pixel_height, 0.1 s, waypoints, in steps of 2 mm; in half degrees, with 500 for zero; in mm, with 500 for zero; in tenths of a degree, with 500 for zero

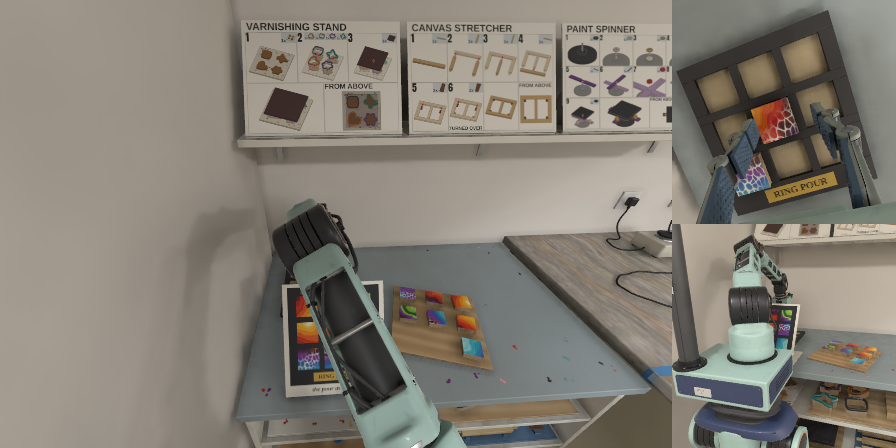R -63 635 698, -1 98 21, 100 1 -1, 68. Base. Camera 1584, 0 52 85, 100 0 0

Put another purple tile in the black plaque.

R333271483501537499500 B501501500
